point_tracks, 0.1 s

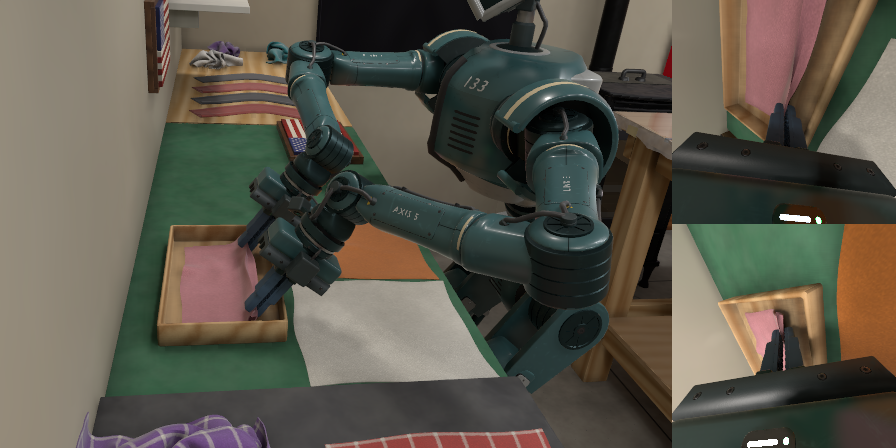R -147 30 1090, -66 71 24, 74 54 40, 5. L -113 114 925, -66 72 23, 73 55 40, 4. Base. Camera 535, 8 -90 -43
0: (293.0, 188.5, 1.060)
1: (241.0, 236.6, 1.084)
2: (253.0, 244.7, 1.095)
10: (310.2, 243.3, 0.898)
11: (261.9, 307.6, 0.929)
12: (248.8, 299.3, 0.920)
base: (0.000, 0.000, 0.000)

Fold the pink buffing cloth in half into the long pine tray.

0: (290.8, 187.2, 1.058)
1: (235.9, 233.5, 1.080)
2: (253.4, 245.3, 1.095)
10: (307.3, 241.4, 0.896)
11: (262.2, 308.0, 0.930)
12: (242.2, 295.3, 0.915)
